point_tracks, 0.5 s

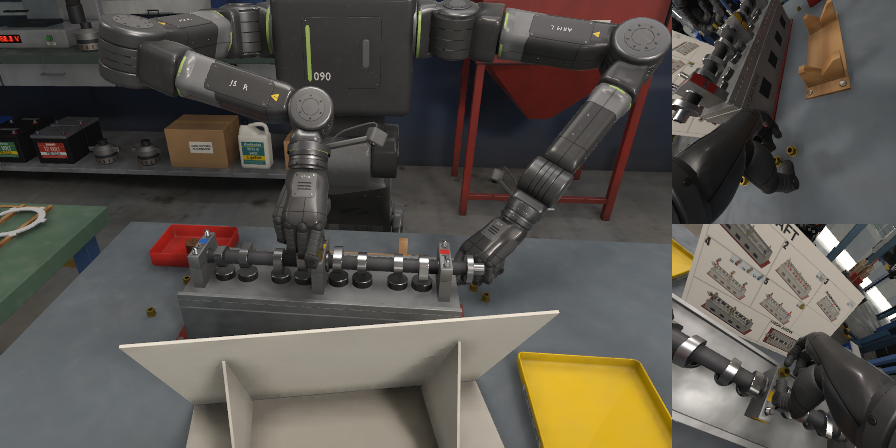R -31 55 747, 2 86 51, -12 51 -85, 9, tips 17 29 106, 18 64 108, 7 43 69, -10 40 61, -21 40 55. L 265 111 916, 2 86 50, 92 -21 32, 24, tips 17 -20 106, 17 -74 108, 6 -44 74, -10 -40 66, -21 -39 59. Base. Camera 582, -2 -86 -50
0: (311.0, 188.7, 0.686)
1: (316.2, 253.1, 0.760)
2: (313.2, 263.9, 0.735)
3: (0.017, 0.029, 0.106)
4: (0.018, 0.064, 0.108)
5: (0.007, 0.043, 0.069)
6: (-0.010, 0.040, 0.061)
7: (-0.021, 0.040, 0.055)
10: (482.9, 227.1, 0.856)
11: (484.2, 278.7, 0.923)
12: (465.1, 284.5, 0.909)
13: (0.017, -0.020, 0.106)
14: (0.017, -0.074, 0.108)
15: (0.006, -0.044, 0.074)
16: (-0.010, -0.040, 0.066)
17: (-0.021, -0.039, 0.059)
base: (0.000, 0.000, 0.000)

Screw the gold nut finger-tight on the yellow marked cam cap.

0: (311.3, 188.7, 0.683)
1: (308.6, 255.0, 0.753)
2: (321.5, 262.5, 0.735)
3: (0.017, 0.029, 0.107)
4: (0.017, 0.064, 0.108)
5: (0.007, 0.044, 0.074)
6: (-0.010, 0.040, 0.064)
7: (-0.021, 0.039, 0.059)
10: (482.7, 227.1, 0.856)
11: (484.0, 278.7, 0.923)
12: (465.0, 284.5, 0.909)
14: (0.016, -0.073, 0.108)
15: (0.006, -0.044, 0.075)
17: (-0.021, -0.039, 0.060)
